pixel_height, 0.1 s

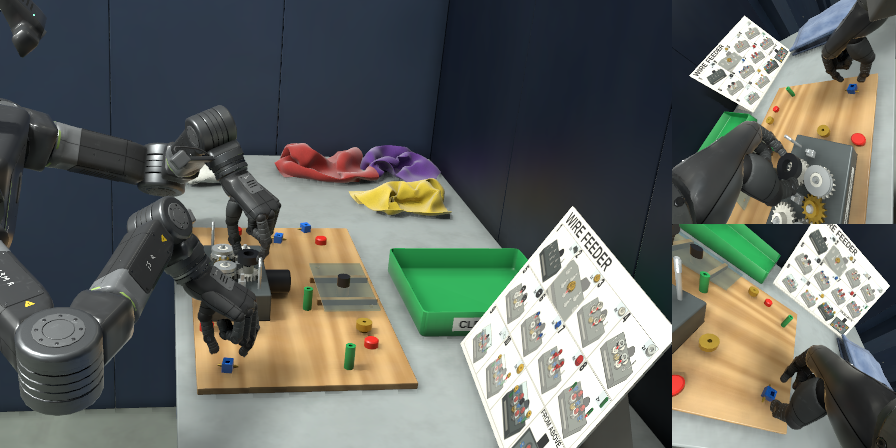R -108 706 1217, -1 100 0, 100 1 -3, 16, tips 15 25 124, 15 69 125, 6 44 74, -10 40 66, -21 39 60. L -100 652 1449, 0 100 0, -84 0 54, 20, tips 15 -23 124, 15 -70 125, 7 -45 62, -10 -42 56, -22 -42 51. Base. Camera 762, 3 38 93, 100 -8 0

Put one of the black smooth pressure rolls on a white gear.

R228345056500500500499t500500500i499500500m500500500r500499500l500500501 L249251111500500501485t501483496i502517496m500500500r500501501l501500500 B500500500
